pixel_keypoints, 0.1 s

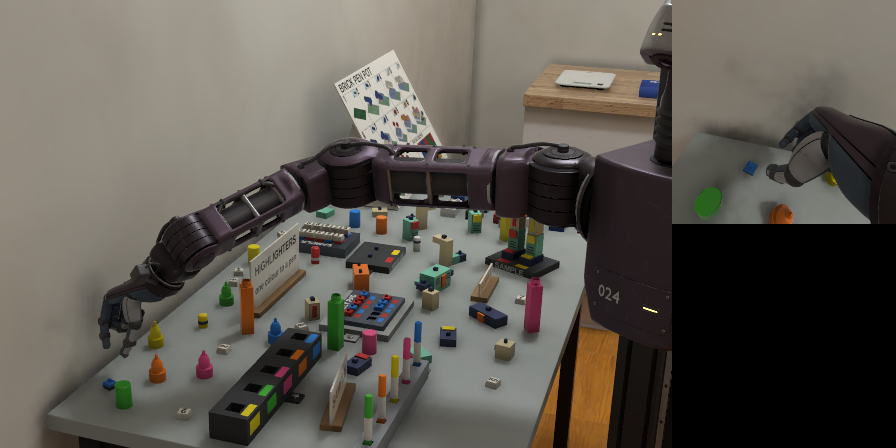R -319 175 1490, -20 97 11, -77 -22 59, 15, tips 13 20 105, 13 59 106, 5 36 63, -8 34 55, -18 33 50. Base. Camera 1519, 1 -94 -35

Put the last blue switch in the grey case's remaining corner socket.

R297570503291695502273683504t500500500i500500500m500500500r500500500l500500500 B500500500
